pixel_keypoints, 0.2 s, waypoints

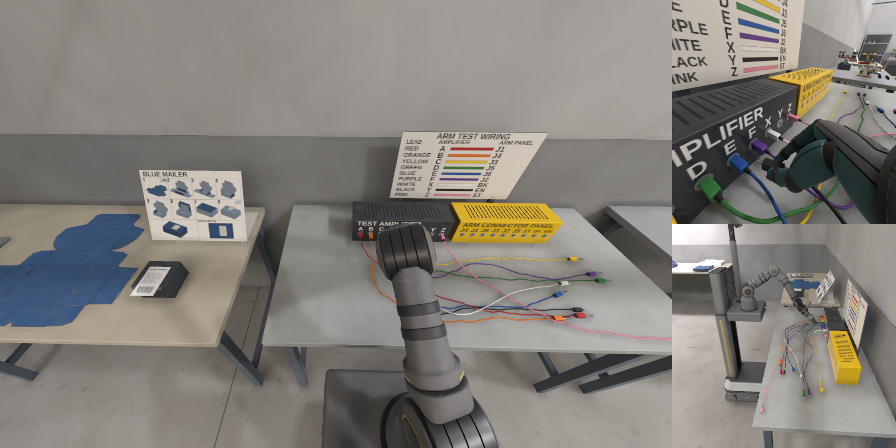R 284 72 899, -14 10 99, 98 -14 15, 3, tips 14 28 104, 14 47 106, 6 38 53. Base. Camera 761, 0 -71 -70

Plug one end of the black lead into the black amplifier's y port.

R608523507591525509593525506t501515495i502484494m500500500 B500500500
